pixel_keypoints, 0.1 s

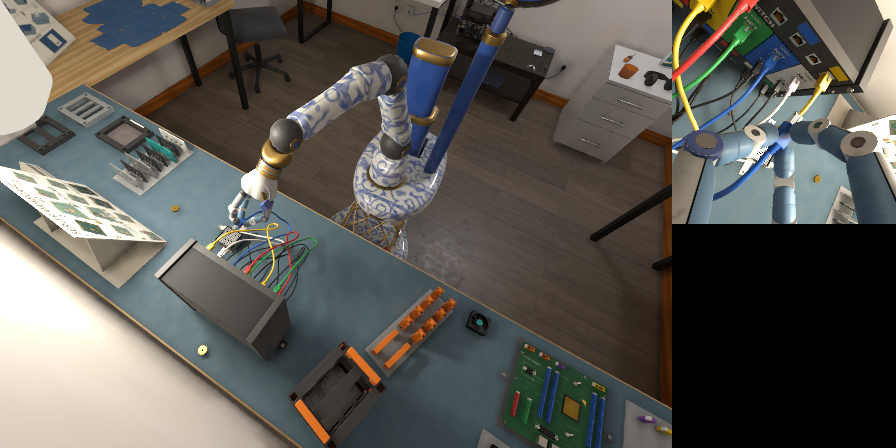R -242 -11 798, -52 74 42, -84 -53 -11, 13, tips 0 -14 144, 13 7 145, -13 7 145. Base. Camera 953, 7 -52 -85

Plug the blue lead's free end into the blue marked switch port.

R423454494408515488401510487t500506497i493496496m508495496 B500500500
